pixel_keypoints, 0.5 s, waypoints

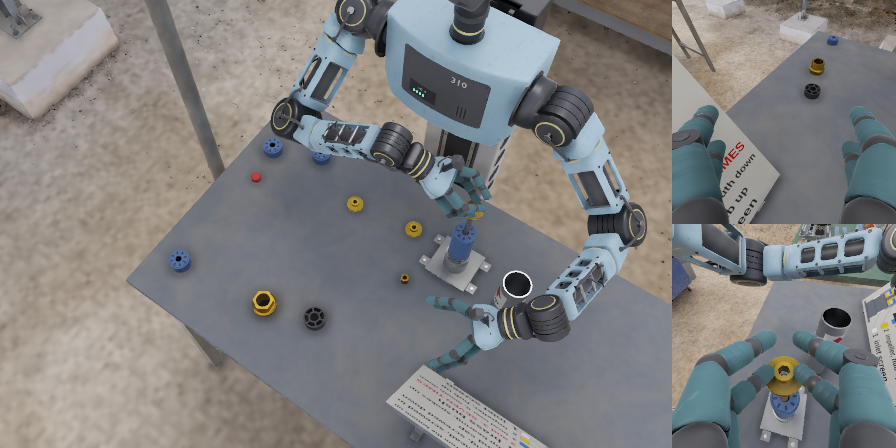R 288 -42 1315, 82 51 27, -38 83 -41, 13, tips 19 -14 130, 19 15 130, -19 17 131, -19 -17 131. L 202 219 1290, -85 21 48, 4 -89 45, 112, tips 19 66 131, 19 -66 131, -19 -66 131, -19 66 131. Base. Camera 1477, -3 -45 -89

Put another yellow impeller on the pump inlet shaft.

R592439532638476530634491532t500499499i500500500m500499499r500501499 L657649500598615500601710500r500500500 B500500500
